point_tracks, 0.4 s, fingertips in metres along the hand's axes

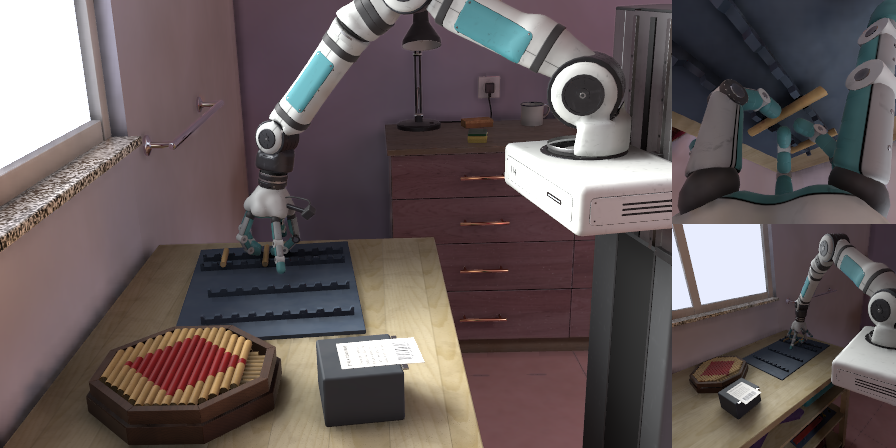R -151 63 1640, -13 95 29, -99 -11 -9, 23, tips 0 -19 132, 109 -35 133, 11 16 133, -11 15 132, -113 -36 129. Base. Camera 588, -4 -95 -31
0: (269.6, 198.3, 1.606)
1: (273.8, 253.8, 1.642)
2: (253.5, 251.7, 1.638)
3 thumb: (0.000, -0.019, 0.132)
4 index: (0.109, -0.035, 0.133)
5 middle: (0.011, 0.016, 0.133)
6 ring: (-0.011, 0.015, 0.132)
7 little: (-0.113, -0.036, 0.129)
base: (0.000, 0.000, 0.000)

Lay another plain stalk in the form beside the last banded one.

0: (269.8, 201.4, 1.608)
1: (273.5, 256.7, 1.645)
2: (254.0, 254.6, 1.641)
4 index: (0.113, -0.036, 0.129)
5 middle: (0.010, 0.014, 0.133)
7 little: (-0.112, -0.036, 0.130)
